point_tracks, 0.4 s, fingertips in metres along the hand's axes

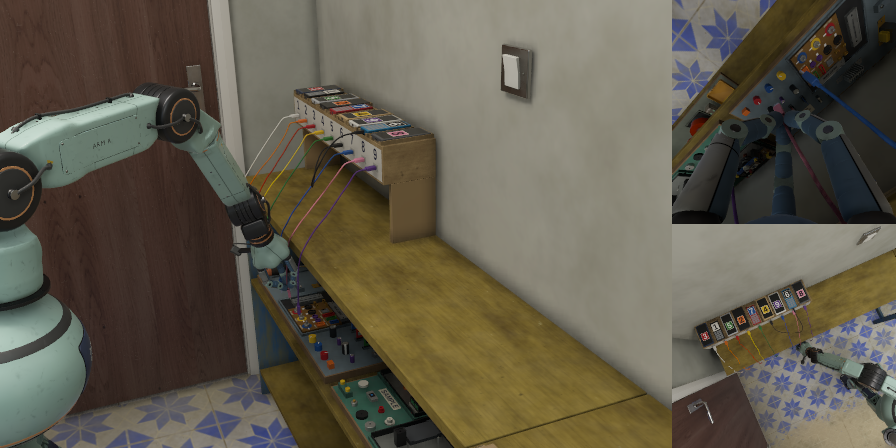R -119 142 1838, 33 72 61, 69 -62 36, 2, tips 0 -10 147, 8 4 148, -7 4 148. Base. Camera 1460, -5 -93 -37
0: (266.6, 247.0, 1.765)
1: (282.3, 284.8, 1.834)
2: (288.8, 278.9, 1.842)
3 thumb: (0.000, -0.010, 0.147)
4 index: (0.008, 0.004, 0.148)
5 middle: (-0.007, 0.004, 0.148)
base: (0.000, 0.000, 0.000)

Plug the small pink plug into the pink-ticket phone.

0: (266.6, 247.0, 1.765)
1: (282.6, 284.6, 1.835)
2: (288.5, 279.2, 1.842)
3 thumb: (0.000, -0.004, 0.144)
4 index: (-0.001, 0.000, 0.143)
5 middle: (0.001, -0.001, 0.143)
